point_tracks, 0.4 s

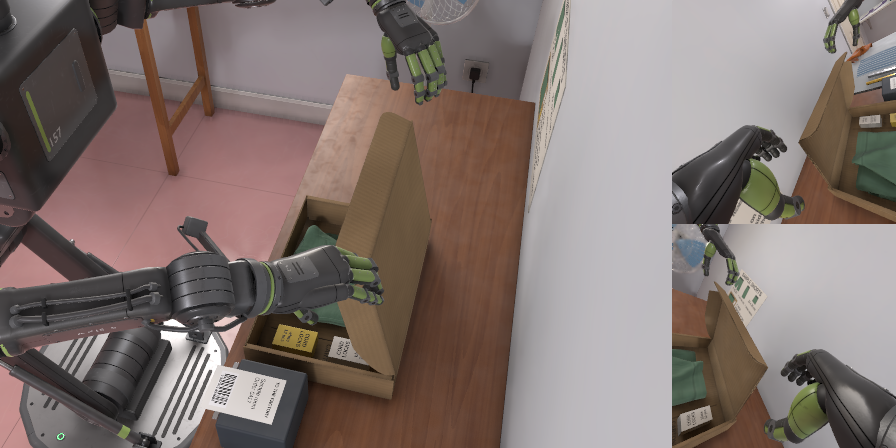R 1 95 900, 33 50 80, 82 -57 2, 64, tips 15 7 125, 21 87 125, 4 87 125, -13 87 122, -28 89 109. L 124 -231 1203, 15 83 54, -49 -41 77, 66, tips 15 -6 124, 21 -87 125, 3 -87 125, -12 -88 122, -28 -90 109. Base. Camera 1041, 0 -68 -73
0: (301.5, 253.9, 0.803)
1: (308.6, 316.1, 0.899)
2: (362.8, 278.6, 0.900)
3: (0.015, 0.007, 0.125)
4: (0.021, 0.087, 0.125)
5: (0.004, 0.087, 0.125)
6: (-0.013, 0.087, 0.122)
7: (-0.028, 0.089, 0.109)
10: (400.5, 19.3, 1.139)
11: (393.6, 82.0, 1.236)
12: (421.9, 95.2, 1.170)
13: (0.015, -0.006, 0.124)
14: (0.021, -0.087, 0.125)
15: (0.003, -0.087, 0.125)
16: (-0.012, -0.088, 0.122)
17: (-0.028, -0.090, 0.109)
base: (0.000, 0.000, 0.000)

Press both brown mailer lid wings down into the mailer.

0: (320.0, 255.5, 0.800)
1: (318.7, 321.1, 0.893)
2: (374.1, 282.7, 0.901)
7: (-0.027, 0.089, 0.109)
10: (400.5, 19.4, 1.139)
11: (393.6, 82.1, 1.236)
12: (421.8, 95.2, 1.170)
13: (0.015, -0.007, 0.124)
14: (0.021, -0.086, 0.125)
15: (0.004, -0.087, 0.125)
16: (-0.012, -0.087, 0.122)
17: (-0.028, -0.089, 0.109)
